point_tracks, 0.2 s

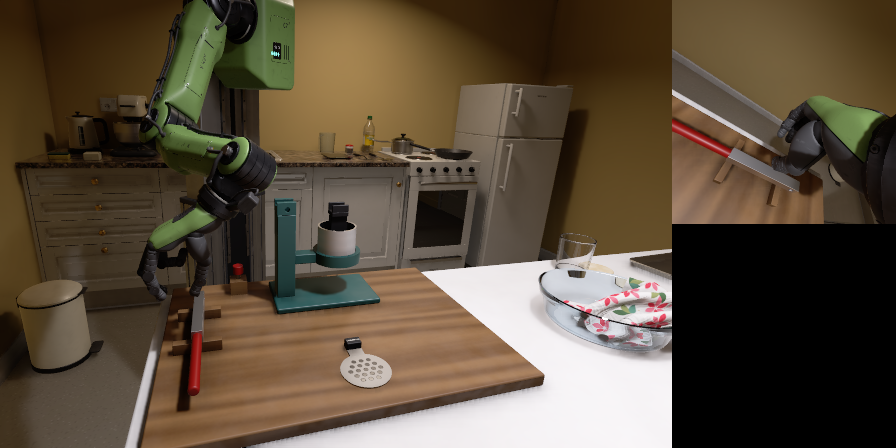R -246 102 605, -8 95 31, -96 0 -27, 32, tips 15 23 124, 24 70 125, 6 70 125, -10 40 66. Base. Camera 383, 4 -96 -29
0: (173.7, 214.7, 0.568)
1: (194.9, 287.5, 0.612)
2: (159.1, 289.1, 0.598)
3: (0.015, 0.023, 0.124)
4: (0.024, 0.070, 0.125)
5: (0.006, 0.070, 0.125)
6: (-0.010, 0.040, 0.066)
base: (0.000, 0.000, 0.000)

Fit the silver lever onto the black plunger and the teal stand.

0: (174.0, 214.7, 0.568)
1: (195.1, 287.5, 0.612)
2: (159.3, 289.0, 0.598)
3: (0.015, 0.023, 0.125)
5: (0.007, 0.070, 0.125)
6: (-0.010, 0.041, 0.066)
base: (0.000, 0.000, 0.028)
